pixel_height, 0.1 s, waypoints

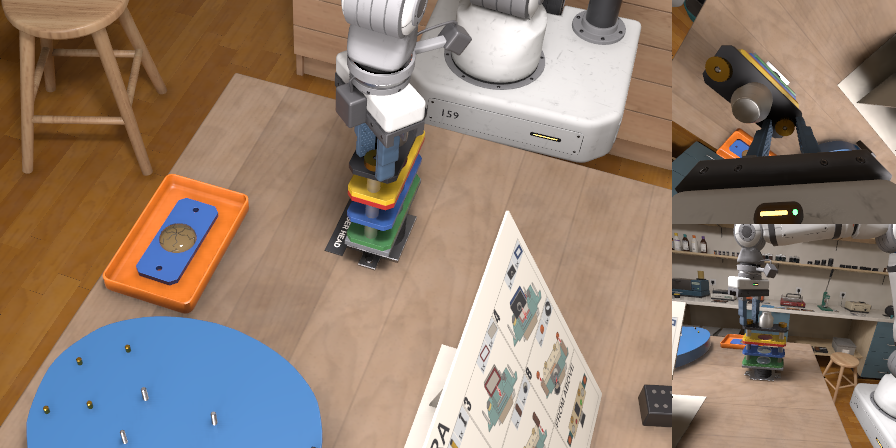R 57 818 789, 0 100 0, 49 -1 -87, 33. Camera 1011, 1 76 64, 100 -2 0

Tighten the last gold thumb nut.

R375156193500488500467
